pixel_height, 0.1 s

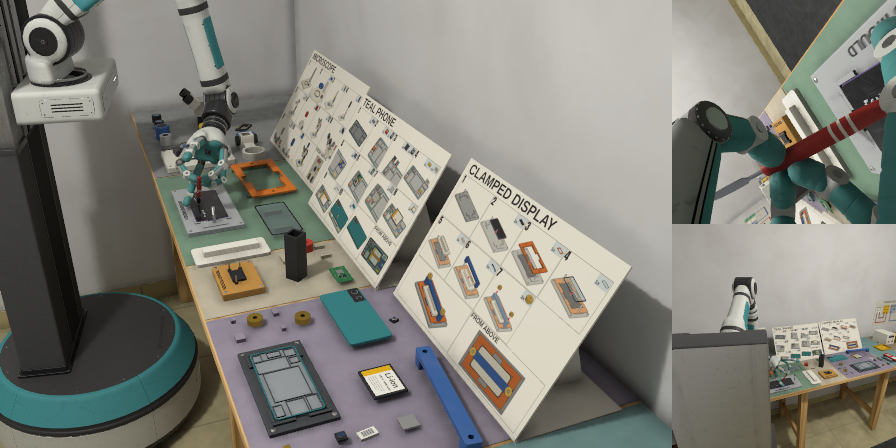R -319 646 1470, -11 49 -86, 97 22 0, 7, tips 0 -12 131, 90 -29 145, 7 8 131, -7 8 132, -90 -29 145. Base. Camera 747, 0 46 89, 100 1 0

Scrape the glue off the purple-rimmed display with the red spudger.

R196178099500500500493t500514491i500500500m498485488r505484485l500500500 B500500500
